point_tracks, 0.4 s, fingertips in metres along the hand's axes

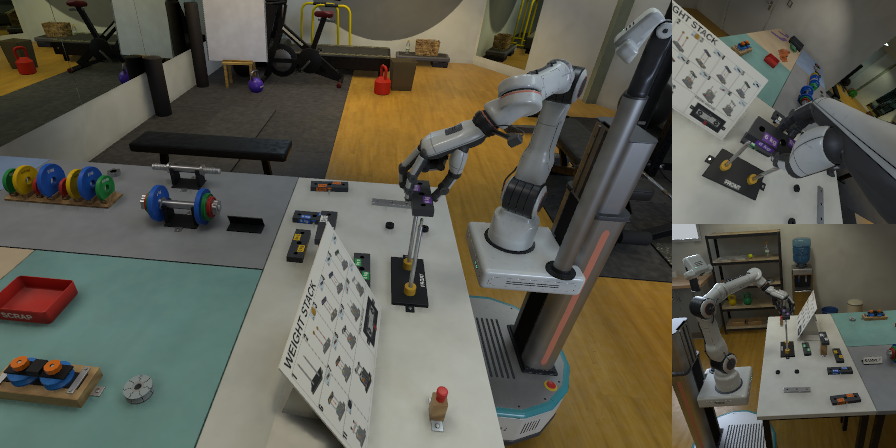R 240 -78 1036, -10 80 59, -99 -16 5, 44, tips 28 57 176, 42 122 181, 9 123 179, -14 53 84, -30 54 77. Base. Camera 807, 3 -83 -56
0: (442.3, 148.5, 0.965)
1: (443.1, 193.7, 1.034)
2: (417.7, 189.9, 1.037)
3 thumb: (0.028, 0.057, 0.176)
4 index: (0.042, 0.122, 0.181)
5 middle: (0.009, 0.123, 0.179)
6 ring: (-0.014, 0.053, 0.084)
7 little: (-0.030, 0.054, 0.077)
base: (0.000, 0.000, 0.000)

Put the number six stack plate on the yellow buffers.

0: (442.1, 155.3, 0.975)
1: (439.8, 199.4, 1.044)
2: (420.5, 196.4, 1.046)
3 thumb: (0.029, 0.084, 0.164)
4 index: (0.040, 0.106, 0.181)
5 middle: (0.008, 0.108, 0.177)
6 ring: (-0.014, 0.054, 0.084)
7 little: (-0.029, 0.054, 0.078)
